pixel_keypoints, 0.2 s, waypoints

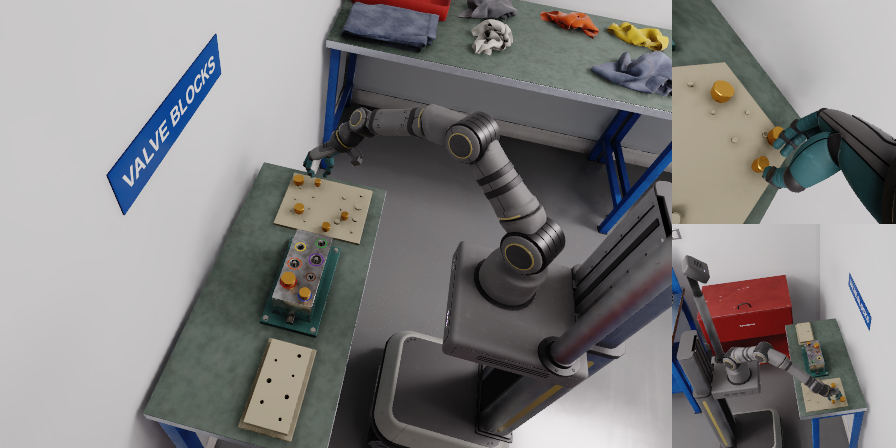R -49 -143 1331, -9 62 78, -99 -11 -2, 23, tips 13 22 104, 20 57 105, 6 57 106. Base. Camera 1018, 9 -61 -78

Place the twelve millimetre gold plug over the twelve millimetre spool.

R485380506490428506472425506t500500500i500500500m500500500 B500500500
